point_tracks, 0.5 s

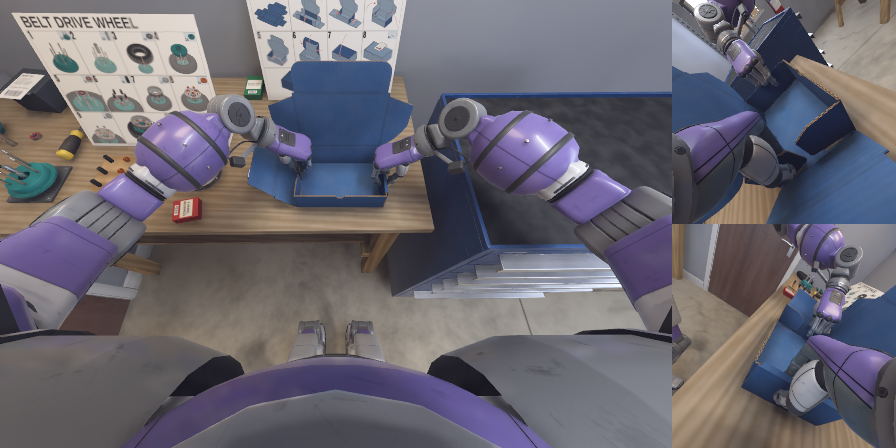R 123 -110 588, -4 40 91, -100 -9 0, 0, tips 16 37 123, 17 56 124, 7 47 62, -10 43 56. L -97 -156 618, -1 21 98, -100 1 -1, 0, tips 18 -40 123, 17 -53 124, 7 -45 62, -10 -43 56. Base. Head 0 66. Camera 536, 0 -41 -91
0: (394.7, 148.9, 0.478)
1: (385.7, 181.5, 0.588)
2: (378.1, 180.9, 0.588)
3: (0.016, 0.037, 0.123)
4: (0.017, 0.056, 0.124)
5: (0.007, 0.047, 0.062)
6: (-0.010, 0.043, 0.056)
10: (291.8, 142.0, 0.501)
11: (296.1, 166.5, 0.618)
12: (303.3, 166.4, 0.619)
13: (0.018, -0.040, 0.123)
14: (0.017, -0.053, 0.124)
15: (0.007, -0.045, 0.062)
16: (-0.010, -0.043, 0.056)
base: (0.000, 0.000, 0.000)
head: (-0.001, 1.149)

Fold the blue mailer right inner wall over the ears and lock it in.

0: (410.9, 151.0, 0.480)
1: (386.9, 181.6, 0.589)
2: (379.9, 179.7, 0.584)
3: (0.020, 0.064, 0.110)
4: (0.021, 0.034, 0.112)
5: (0.007, 0.045, 0.063)
6: (-0.010, 0.043, 0.055)
10: (291.8, 142.4, 0.502)
11: (296.1, 166.8, 0.620)
12: (303.3, 166.7, 0.620)
13: (0.020, -0.049, 0.120)
14: (0.018, -0.048, 0.122)
16: (-0.010, -0.043, 0.057)
